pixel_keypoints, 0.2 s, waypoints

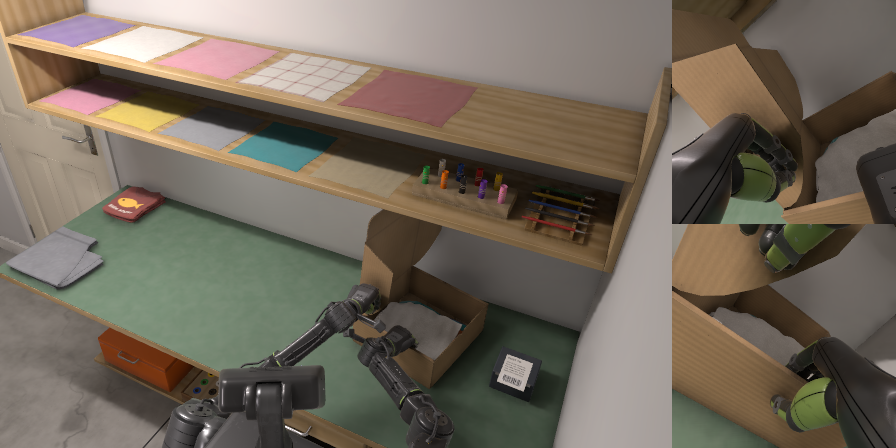R 186 372 1711, 20 58 79, 60 -71 37, 5, tips 16 39 123, 21 59 125, 4 59 124, -13 60 121, -27 66 109. L 112 245 1677, 25 45 86, -39 86 -34, 0, tips 14 -42 124, 22 -51 125, 4 -51 125, -13 -51 122, -28 -53 110. Base. Camera 1384, 0 -82 -58

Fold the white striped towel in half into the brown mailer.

R556658500559686501562681499t501521491i499486495m501492496r500497499l500500500 L528602499535628499537619499t501496499i499502499m500500500r500500500l500499500 B500500500
